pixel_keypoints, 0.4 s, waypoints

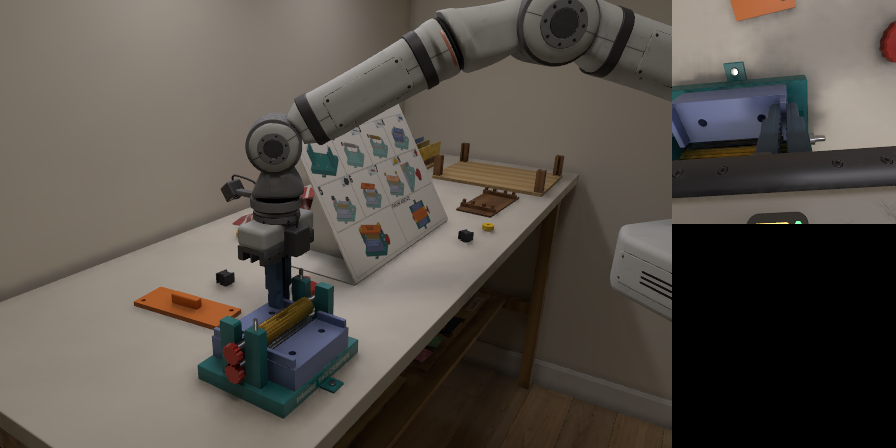R -82 105 801, -1 94 34, 54 -28 79, 5. Base. Camera 437, 2 -94 -34

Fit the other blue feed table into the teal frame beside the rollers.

R440490500434616493451600508
